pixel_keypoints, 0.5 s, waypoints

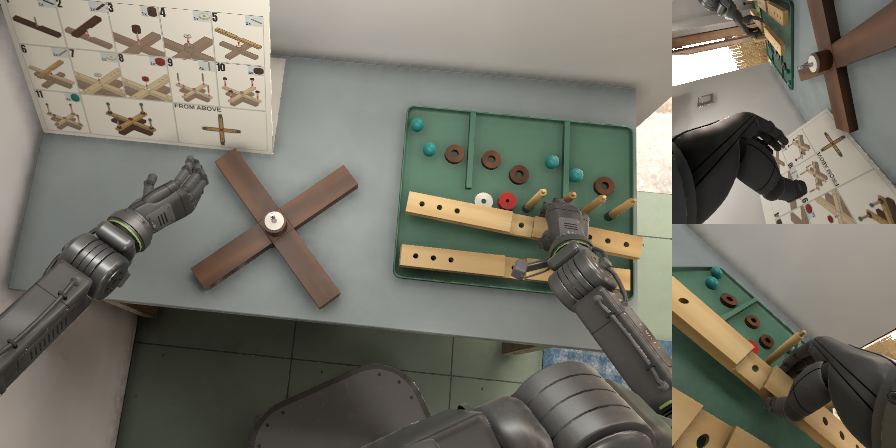R 347 7 1104, 2 14 99, 16 -98 13, 30, tips 14 17 104, 17 60 105, 3 60 105, -11 59 102, -23 56 92. L -247 -72 1004, -14 -70 70, -99 15 -5, 49, tips 13 -8 104, 18 -70 106, 3 -70 105, -10 -71 102, -23 -73 91. Base. Camera 1130, 0 -25 -97

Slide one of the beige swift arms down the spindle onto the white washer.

R699454403676493414675459413t500530490i500484495m500492498r501496499l500500500 L335511500317433500360423500t500500500i500500500m500500500r500500500 B500500500
